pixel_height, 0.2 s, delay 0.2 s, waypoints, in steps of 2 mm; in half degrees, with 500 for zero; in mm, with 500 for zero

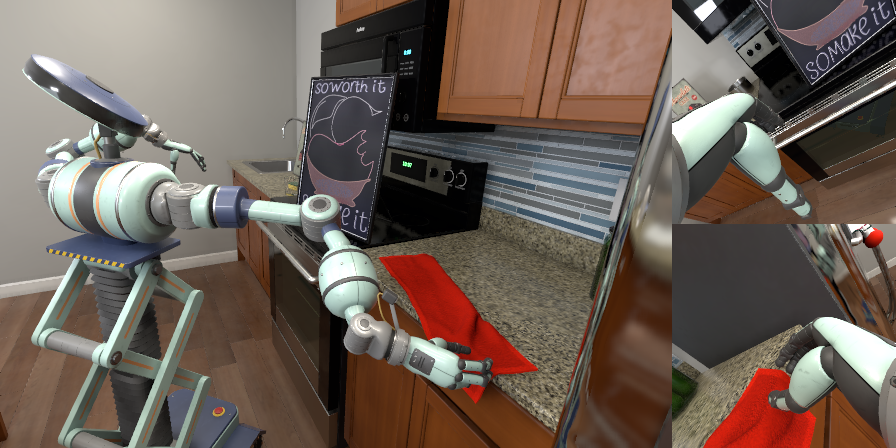R 273 449 568, 85 29 44, 45 1 -89, 32, tips 15 23 124, 24 70 125, 6 70 125, -10 40 66. L -563 273 1396, 14 99 9, -84 17 -52, 96, tips 15 12 123, 21 -106 124, 4 -106 125, -13 -107 122. Camera 1388, 1 32 95, 100 -3 0

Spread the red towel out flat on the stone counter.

R473355472500500500501t500500500i500500500m500500500r500500500 L188171558
